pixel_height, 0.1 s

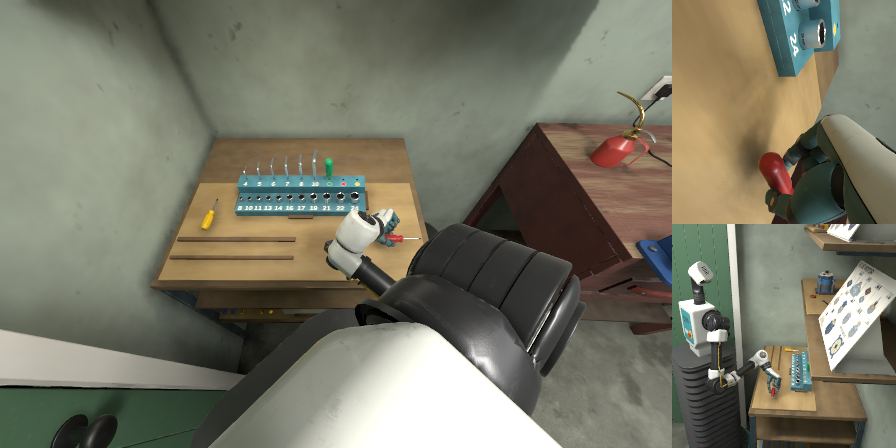R 157 607 367, 64 76 -9, -1 13 99, 10, tips 15 30 124, 15 65 126, 7 44 64, -10 42 58, -21 41 52. Base. Head -43 55. Camera 659, 0 82 57, 100 0 0

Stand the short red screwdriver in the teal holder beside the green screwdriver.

R390237052500500500490t500505499i500495499m500500501r500500501l501500500 B500500500 E500499
